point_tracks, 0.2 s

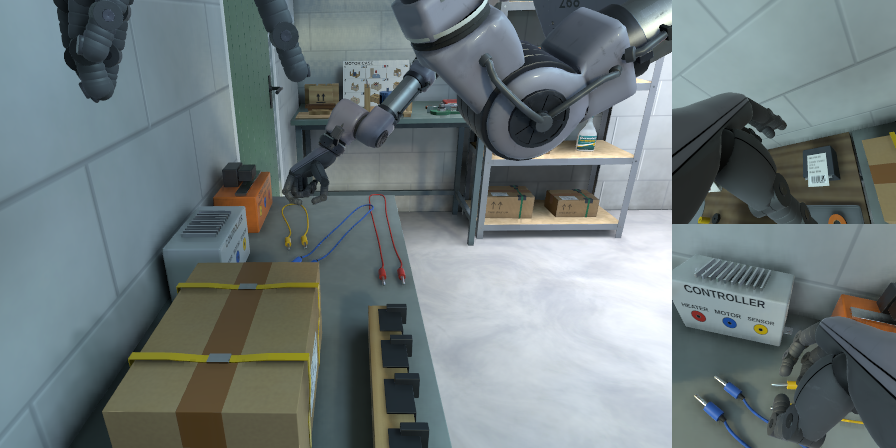R -66 -41 1071, 5 100 -3, -97 5 23, 10, tips 16 29 108, 22 63 109, 5 43 75, -11 40 66, -27 38 59. L -81 -96 287, 2 92 40, 93 -17 34, 96, tips 15 12 123, 26 -105 124, 5 -106 125, -16 -106 122, -40 -102 103. Base. Camera 498, -2 -92 -40
0: (303.8, 153.0, 1.075)
1: (312.4, 204.6, 1.068)
2: (300.0, 205.4, 1.075)
3: (0.016, 0.029, 0.108)
4: (0.022, 0.063, 0.109)
5: (0.005, 0.043, 0.075)
6: (-0.011, 0.040, 0.066)
7: (-0.027, 0.038, 0.059)
10: (171.1, -179.0, 0.239)
11: (293.3, 62.0, 0.306)
12: (99.5, 72.9, 0.267)
13: (0.015, 0.012, 0.123)
14: (0.026, -0.105, 0.124)
15: (0.005, -0.106, 0.125)
16: (-0.016, -0.106, 0.122)
17: (-0.040, -0.102, 0.103)
base: (0.000, 0.000, 0.000)

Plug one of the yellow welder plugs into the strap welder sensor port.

0: (302.0, 162.2, 1.116)
1: (310.3, 211.6, 1.102)
2: (298.2, 212.6, 1.109)
10: (171.1, -179.2, 0.239)
11: (293.4, 61.9, 0.306)
12: (99.5, 72.8, 0.267)
